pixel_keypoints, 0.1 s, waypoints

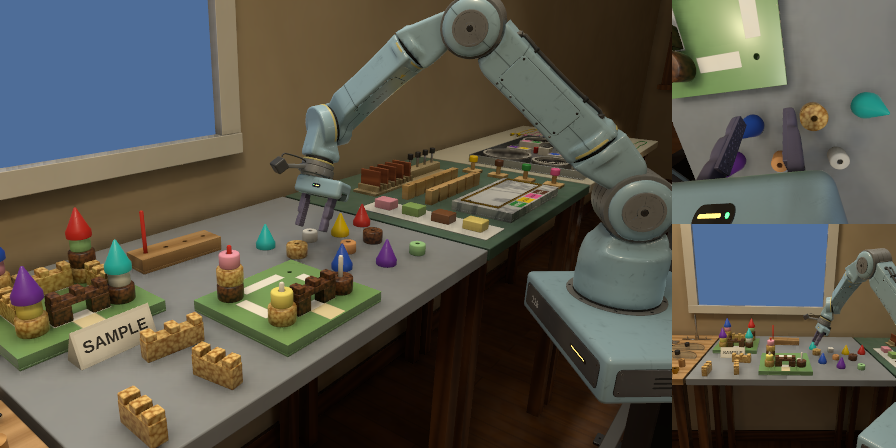R -64 -7 1080, -26 96 -5, -82 -19 54, 45. Camera 439, 1 -95 -33

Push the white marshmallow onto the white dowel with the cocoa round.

R479397564478484566453475565
